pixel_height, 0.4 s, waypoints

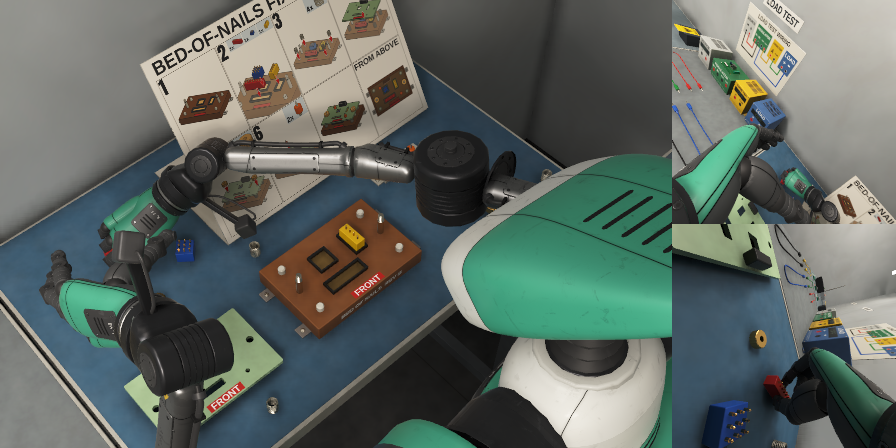R -327 1136 806, -49 83 27, -54 -5 -84, 2, tips 16 36 124, 15 61 125, 7 44 69, -10 40 61, -21 40 55. L -242 797 573, 0 40 92, 97 -22 10, 96, tips 15 12 123, 21 -106 124, 4 -106 125, -13 -107 122, -28 -104 102. Camera 1156, -1 80 61, 100 1 0

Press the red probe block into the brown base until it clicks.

R126243055500495500498t502519493i503481493m500500496r500501496l500501497 L112250359
